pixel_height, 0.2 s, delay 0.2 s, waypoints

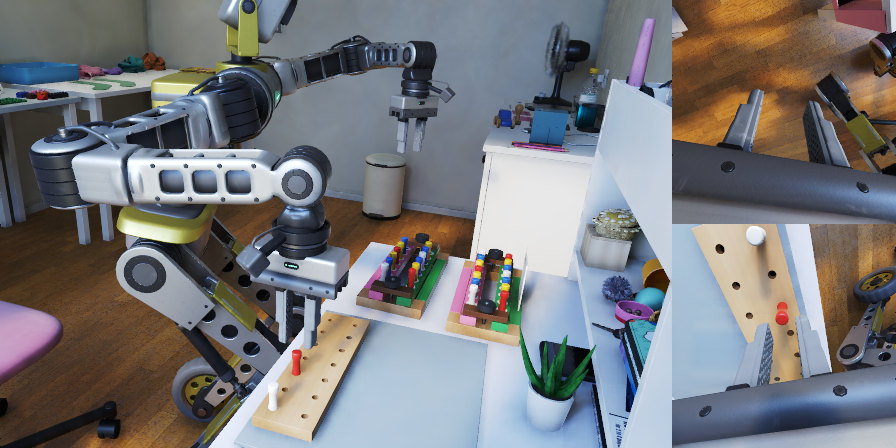R -28 373 591, 0 100 1, -93 0 36, 23. L 190 265 1260, 0 100 0, -81 0 -58, 39. Base. Camera 448, 2 35 94, 100 -5 0

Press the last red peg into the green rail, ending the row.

R296338070499500500500 L409146182500500500500 B500500500
